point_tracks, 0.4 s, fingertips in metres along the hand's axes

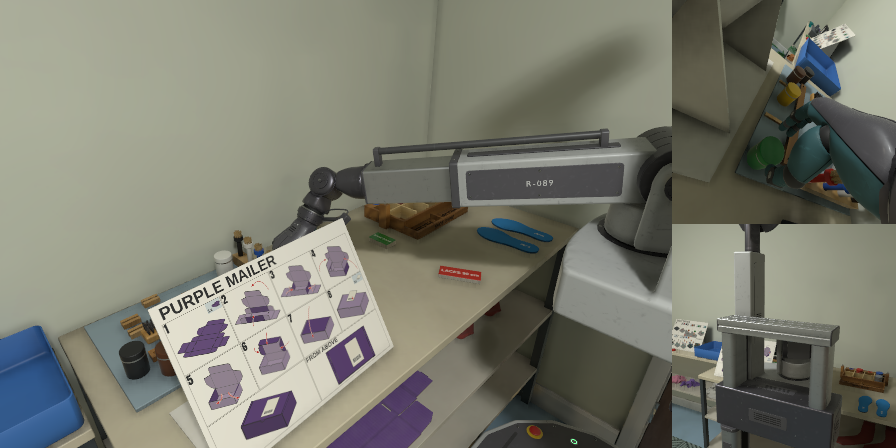R -97 124 1020, 3 89 46, -82 29 -50, 55, tips 15 12 122, 24 83 123, 6 83 123, -9 32 78, -18 32 70. Base. Camera 675, -2 -89 -46
0: (289.9, 230.8, 0.966)
1: (307.5, 270.3, 1.039)
2: (279.8, 281.5, 1.002)
3 thumb: (0.015, 0.012, 0.122)
4 index: (0.024, 0.083, 0.123)
5 middle: (0.006, 0.083, 0.123)
6 ring: (-0.009, 0.032, 0.078)
7 little: (-0.018, 0.032, 0.070)
base: (0.000, 0.000, 0.000)

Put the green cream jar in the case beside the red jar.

0: (290.5, 241.1, 0.978)
1: (308.2, 279.3, 1.052)
2: (280.2, 290.8, 1.014)
4 index: (0.024, 0.082, 0.123)
6 ring: (-0.009, 0.031, 0.077)
7 little: (-0.017, 0.033, 0.070)
